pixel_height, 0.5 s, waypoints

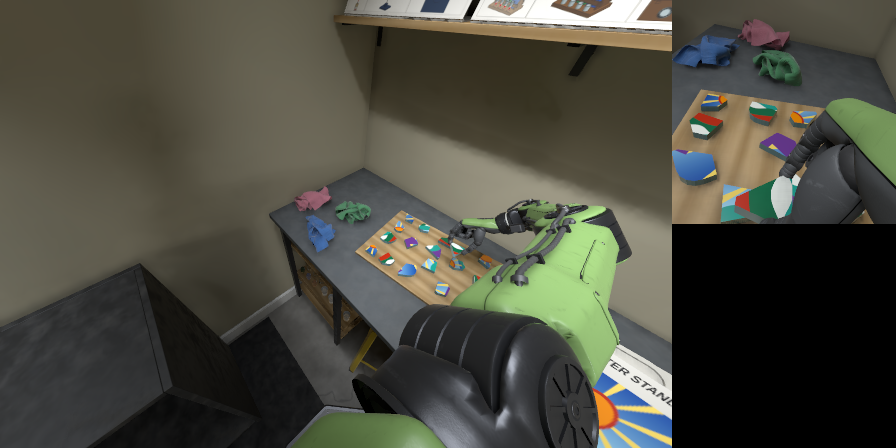R 407 586 478, -33 92 -21, -54 1 84, 23, tips 15 19 124, 15 71 125, 6 45 63, -10 42 56. Base. Head -40 45. Camera 721, 0 71 70, 100 0 0

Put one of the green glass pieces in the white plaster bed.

R457245134500500500485t501512498i502488497m500500500r500500500 B436500499 E501500
